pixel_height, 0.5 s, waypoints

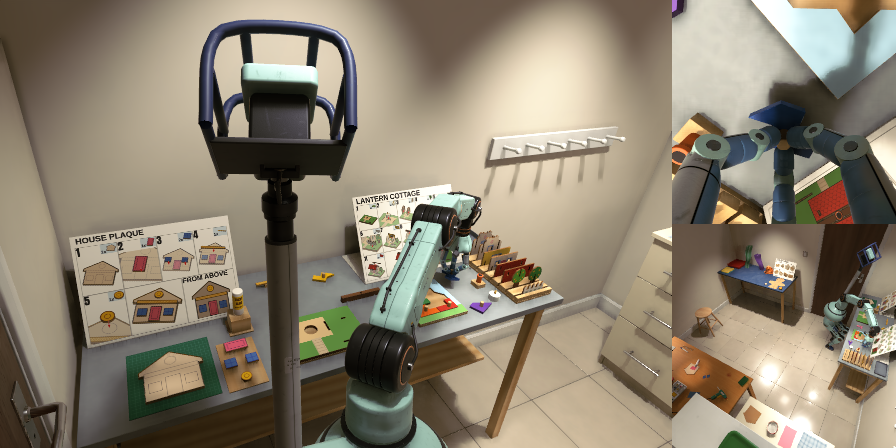R 460 843 1272, 0 100 0, -65 0 76, 7, tips 0 -12 145, 10 6 145, -10 5 145. Base. Camera 893, 3 47 88, 100 -6 0

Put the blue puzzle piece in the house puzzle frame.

R451263086500566501493t500508496i489494493m511494493
